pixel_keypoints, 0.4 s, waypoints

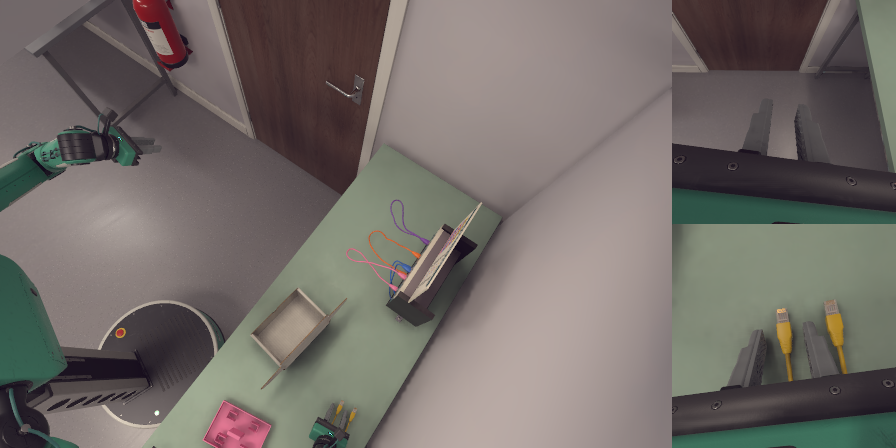R 7 614 1244, 29 -34 89, 89 44 -12, 36. L -529 -228 1100, 48 -20 85, 69 69 -22, 23. Base. Camera 1396, 4 -36 -93

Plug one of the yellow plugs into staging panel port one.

R490824500499775499504780502 L277383500 B500500500
